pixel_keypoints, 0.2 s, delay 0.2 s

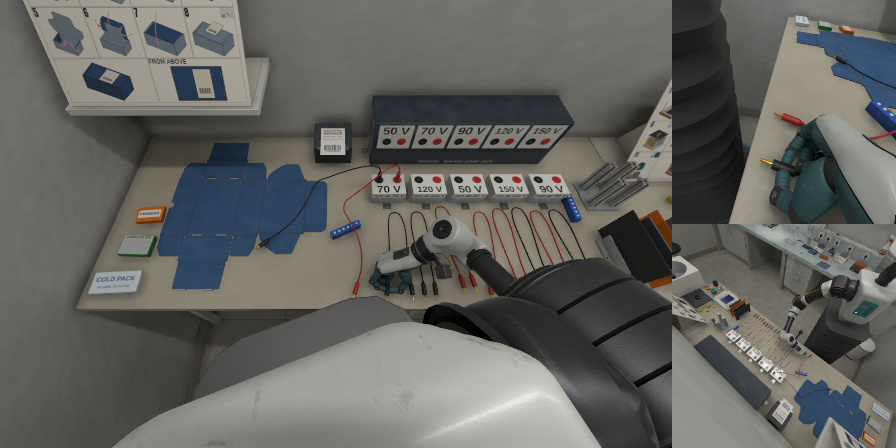R 129 175 727, -10 83 54, -98 -18 11, 0, tips 18 35 105, 19 55 107, 6 44 72, -9 40 63, -21 39 57. Base. Head -20 60. Camera 714, 0 -49 -87

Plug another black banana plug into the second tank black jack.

R559543477553595489546593488t504528480i507473478m500500495r500500495l500501497 B500500500
